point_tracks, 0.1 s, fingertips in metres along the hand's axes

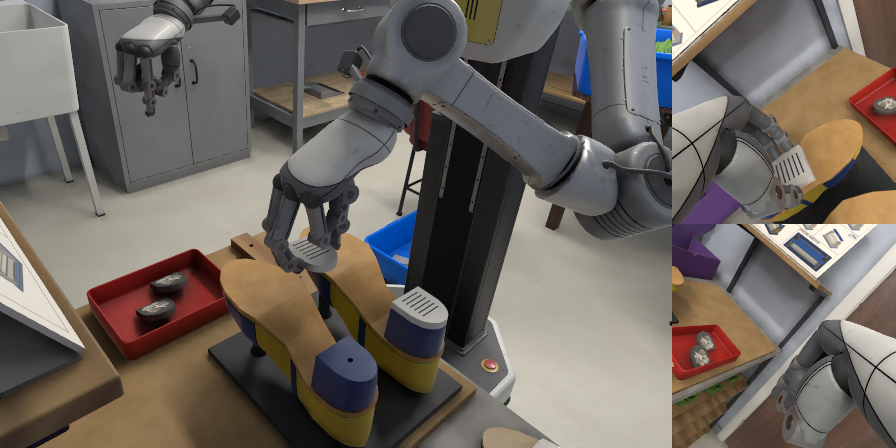R -297 -186 822, -16 94 29, -35 22 -91, 0, tips 22 47 87, 19 51 134, 7 47 80, -11 43 71. L -25 24 549, -6 84 55, 75 -33 58, 38, tips 14 -24 134, 26 -78 136, 7 -77 135, -11 -46 60. Base. Camera 1345, 5 -84 -54
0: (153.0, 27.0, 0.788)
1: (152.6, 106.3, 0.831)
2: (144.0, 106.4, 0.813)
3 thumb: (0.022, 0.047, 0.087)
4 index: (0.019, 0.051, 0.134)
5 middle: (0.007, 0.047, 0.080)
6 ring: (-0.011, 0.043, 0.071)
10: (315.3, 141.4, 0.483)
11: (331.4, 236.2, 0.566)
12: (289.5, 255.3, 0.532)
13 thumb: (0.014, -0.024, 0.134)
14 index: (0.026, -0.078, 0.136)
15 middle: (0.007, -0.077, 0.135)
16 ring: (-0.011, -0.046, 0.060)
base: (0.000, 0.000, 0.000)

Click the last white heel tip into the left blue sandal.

0: (152.9, 27.0, 0.788)
1: (152.6, 106.3, 0.831)
2: (144.0, 106.4, 0.813)
3 thumb: (0.022, 0.048, 0.087)
4 index: (0.019, 0.052, 0.134)
10: (338.5, 166.9, 0.443)
11: (346.7, 268.2, 0.521)
12: (314.0, 285.0, 0.495)
13 thumb: (0.018, -0.067, 0.116)
14 index: (0.023, -0.053, 0.128)
15 middle: (0.006, -0.056, 0.127)
16 ring: (-0.011, -0.045, 0.061)
